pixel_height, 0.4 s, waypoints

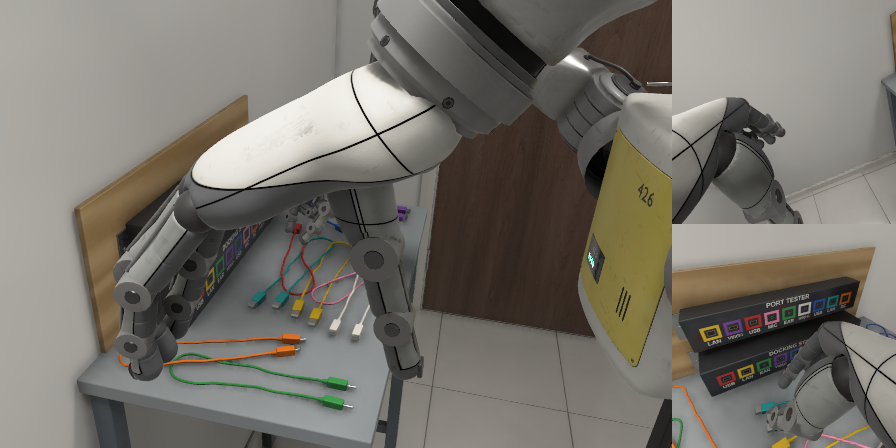R -44 436 825, -48 82 -32, -56 0 83, 13, tips 15 30 134, 17 71 136, 7 47 80, -11 44 71. L -19 189 242, 0 100 0, 100 0 -9, 104, tips 9 10 133, 25 -112 135, 6 -113 135, -11 -113 131. Base. Camera 585, 2 46 89, 100 -4 0

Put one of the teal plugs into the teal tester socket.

R281255085500444500500t500500500i500500500m500501500r500500500 L285334396500500500500 B500500500
